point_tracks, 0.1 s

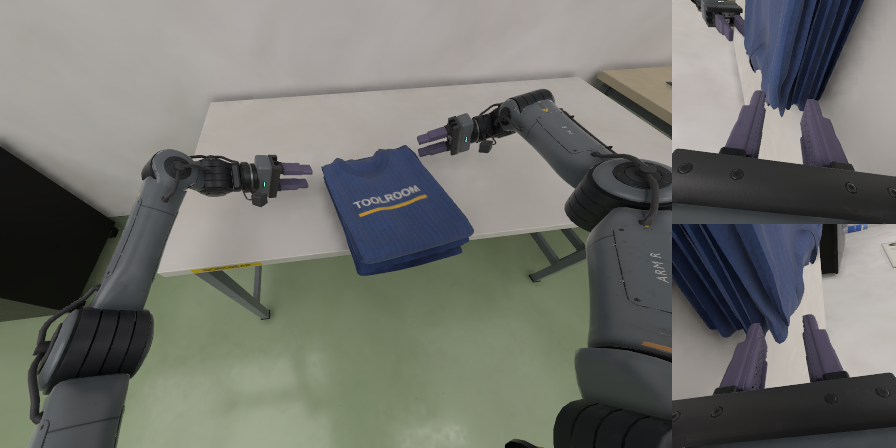R 252 -227 651, -94 22 27, -34 -50 -80, 37. L -82 -123 582, 87 -11 48, -32 61 72, 36. Base. Head -23 57. Camera 1317, 0 -54 -84
0: (466.9, 131.3, 0.618)
1: (421.9, 152.2, 0.673)
2: (421.2, 137.1, 0.628)
10: (255.5, 176.4, 0.525)
11: (301.4, 183.7, 0.602)
12: (306.0, 167.2, 0.561)
base: (0.000, 0.000, 0.000)
head: (-0.399, 0.999)

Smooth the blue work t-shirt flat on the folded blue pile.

0: (476.4, 131.0, 0.617)
1: (430.6, 151.5, 0.671)
2: (430.6, 137.2, 0.628)
10: (255.7, 176.4, 0.525)
11: (301.6, 183.7, 0.602)
12: (306.2, 167.2, 0.561)
